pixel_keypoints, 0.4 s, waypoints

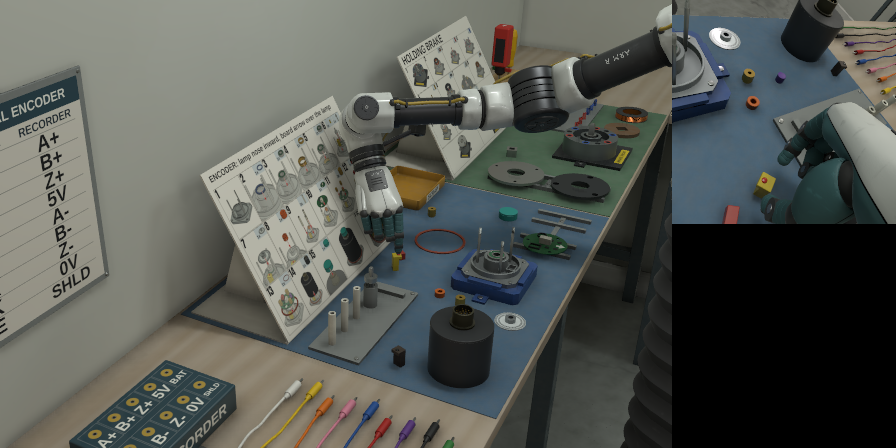R 107 30 1543, 17 86 48, 15 46 -88, 17, tips 15 24 124, 15 70 125, 6 43 74, -10 40 66, -21 39 59. Base. Camera 797, 0 -89 -46

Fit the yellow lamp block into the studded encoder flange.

R548458507554536509560553506t500500500i499500500m500500500r500500499l500500500 B500500500
